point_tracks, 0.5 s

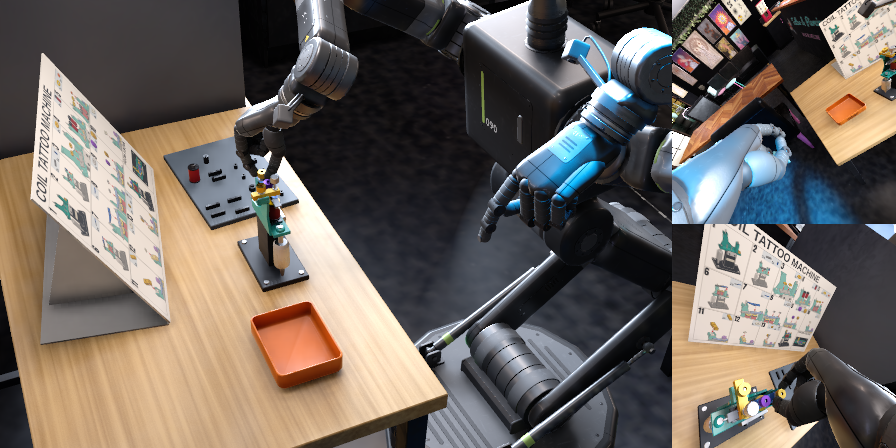R -116 -83 1364, 0 78 62, -92 -25 31, 1, tips 15 35 124, 16 60 125, 6 44 70, -10 40 61, -21 40 55. L 235 4 1022, 0 78 62, 90 -26 33, 0, tips 33 -78 95, 28 -110 121, 6 -40 64, -10 -38 59, -22 -38 54. Base. Camera 1798, 0 -78 -62
0: (256.9, 103.5, 1.290)
1: (267.1, 171.7, 1.361)
2: (254.9, 168.5, 1.368)
3: (0.015, 0.035, 0.124)
4: (0.016, 0.060, 0.125)
5: (0.006, 0.044, 0.070)
6: (-0.010, 0.040, 0.061)
7: (-0.021, 0.040, 0.055)
10: (551.6, 140.0, 0.948)
11: (542.6, 224.0, 1.026)
12: (528.5, 228.5, 1.019)
13: (0.033, -0.078, 0.095)
14: (0.028, -0.110, 0.121)
15: (0.006, -0.040, 0.064)
16: (-0.010, -0.038, 0.059)
17: (-0.022, -0.038, 0.054)
base: (0.000, 0.000, 0.000)

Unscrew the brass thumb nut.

0: (257.1, 103.6, 1.291)
1: (266.5, 167.6, 1.371)
2: (256.1, 172.2, 1.361)
3: (0.015, 0.044, 0.121)
4: (0.017, 0.052, 0.122)
5: (0.006, 0.044, 0.064)
6: (-0.010, 0.041, 0.058)
7: (-0.021, 0.042, 0.051)
10: (551.2, 139.1, 0.948)
11: (542.2, 223.1, 1.026)
12: (528.1, 227.6, 1.020)
16: (-0.010, -0.037, 0.059)
